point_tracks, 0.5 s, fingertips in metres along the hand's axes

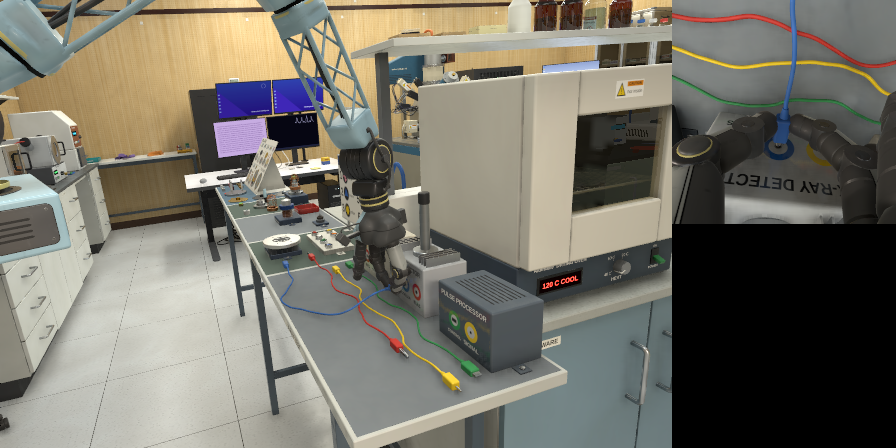R 120 127 984, 22 92 32, -44 -20 88, 8, tips 0 -17 175, 30 102 174, 0 14 177, -30 95 176. Camera 1308, -8 -96 -27
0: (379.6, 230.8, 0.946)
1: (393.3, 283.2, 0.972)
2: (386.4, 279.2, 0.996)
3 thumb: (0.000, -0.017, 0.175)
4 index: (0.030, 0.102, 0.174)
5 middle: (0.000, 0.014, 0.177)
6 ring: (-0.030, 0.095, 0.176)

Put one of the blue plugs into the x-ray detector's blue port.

0: (380.1, 230.0, 0.945)
1: (392.8, 281.9, 0.974)
2: (387.9, 279.1, 0.992)
3 thumb: (0.000, 0.013, 0.158)
4 index: (0.030, 0.108, 0.169)
5 middle: (0.000, -0.032, 0.148)
6 ring: (-0.030, 0.094, 0.176)
